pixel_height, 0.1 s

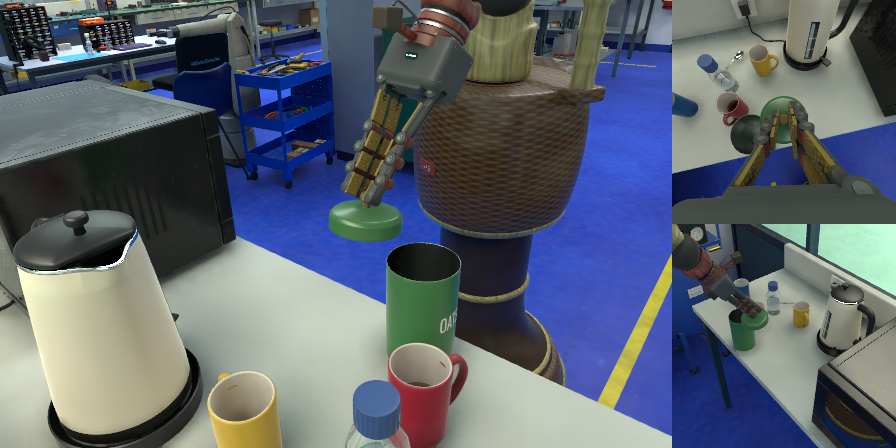R 29 240 539, -45 82 -36, -63 0 78, 15. Camera 453, -2 47 88, 100 4 0

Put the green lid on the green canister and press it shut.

R395190212501500501485
